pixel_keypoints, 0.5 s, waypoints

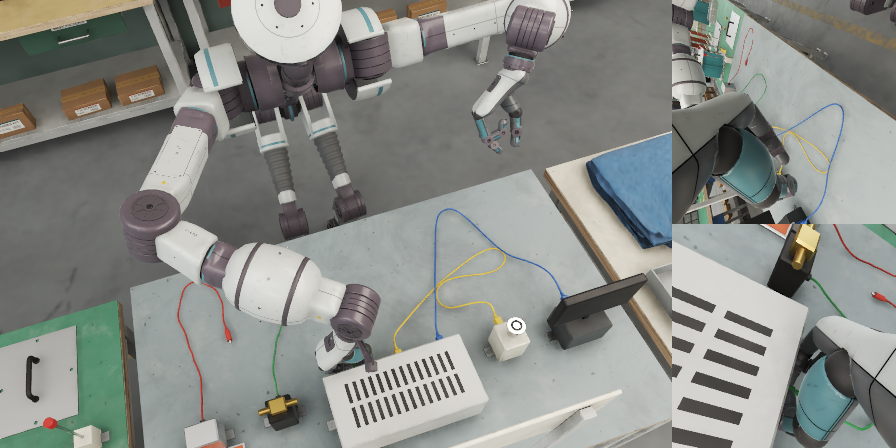R 47 319 1199, 49 43 76, -87 34 36, 0, tips 24 45 132, 28 70 135, 9 56 79. L 393 -187 1219, 42 82 38, 91 -40 -13, 6, tips 21 -39 153, 23 -77 155, 8 -54 93. Camera 1214, -8 -54 -84

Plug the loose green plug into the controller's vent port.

R495692497524710497517713497t504519490i504481488m500500500 L652307500672376500664381500t500500500i500499500m500500500
